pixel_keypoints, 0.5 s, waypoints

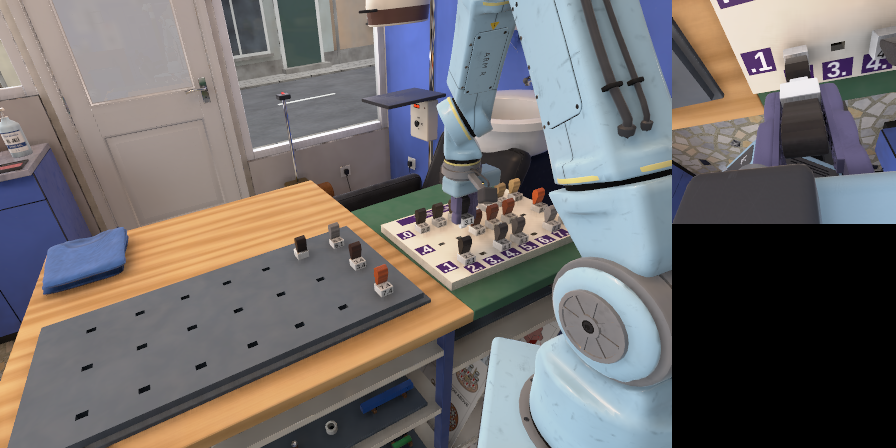R 238 -14 757, 10 87 48, 91 -28 32, 25. Base. Camera 495, -10 -87 -48

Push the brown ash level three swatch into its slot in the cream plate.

R649400509639488513648485503 B500500500
